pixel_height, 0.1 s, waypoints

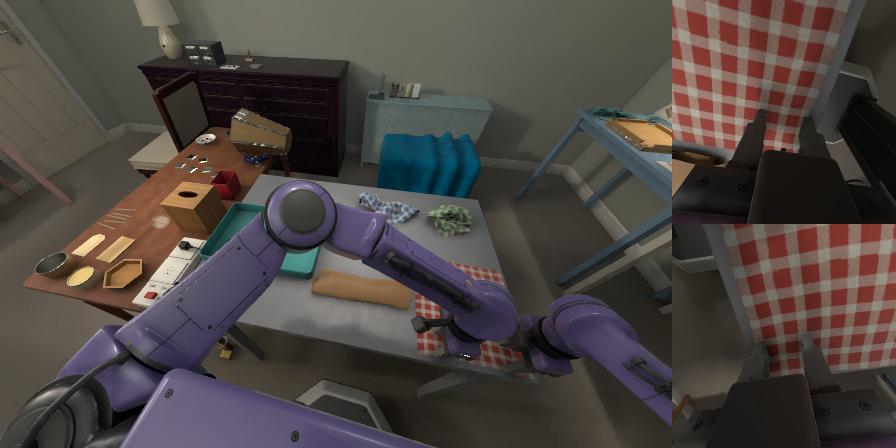R 395 576 113, 0 100 0, 18 0 98, 40. L 247 576 140, 0 100 0, -18 0 -98, 40. Base. Camera 590, 0 75 66, 100 0 0

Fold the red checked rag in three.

R509355010500500501495 L440342010499501501495 B499500500
